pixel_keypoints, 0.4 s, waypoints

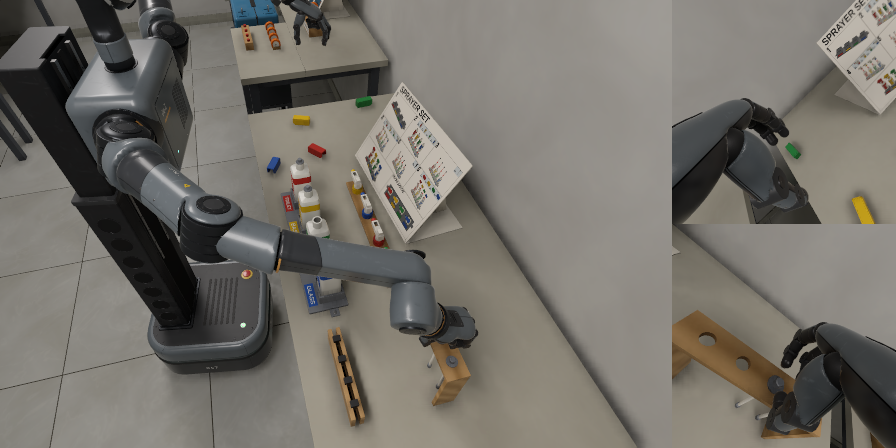R 221 234 838, 0 65 76, 97 -19 16, 17, tips 18 23 108, 26 70 109, 6 43 75, -13 40 66. L -82 -610 1354, 0 65 76, -100 5 -5, 68, tips 17 -4 124, 27 -89 125, 6 -89 125, -13 -41 66. Base. Camera 1720, 0 -65 -76

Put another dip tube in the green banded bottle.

R617631516598675515611670514t500503500i500492500m500500500r500500500 L473168500460226500490224500t500501500i500500500m500500500r500500499 B500500500
